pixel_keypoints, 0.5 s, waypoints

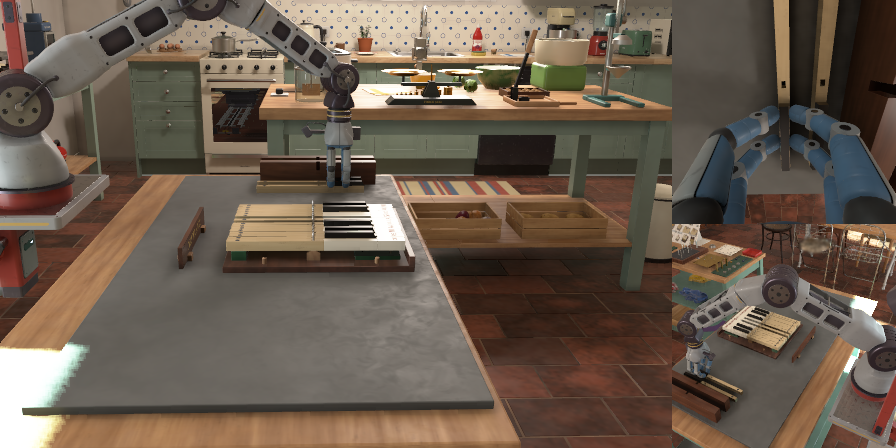R 5 -109 1706, -1 95 31, -4 -31 95, 8, tips 18 -11 147, 18 13 147, -18 13 147, -18 -12 147. Base. Camera 1286, 1 -95 -31

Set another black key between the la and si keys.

R502356498501428500501426496t500516492i500476488m500476488r500525487 B500500500
